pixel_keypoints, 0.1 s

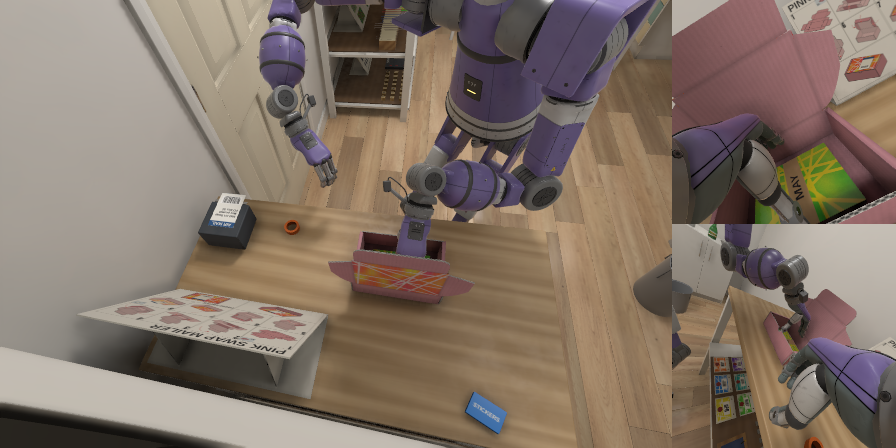R -30 -138 932, 18 61 77, 58 57 -59, 35, tips 15 22 124, 21 72 125, 4 72 125, -13 73 122. L 160 98 830, -4 62 79, 17 -77 61, 96, tips 15 17 121, 21 -102 125, 4 -106 125, -12 -108 121. Base. Camera 828, -10 -53 -84

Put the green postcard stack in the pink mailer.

R479374500484420498493432503t500501500i500500500m500500500r500500500 L582499464572513470567572474t500503498i500503501m500503501r500500500 B500500500
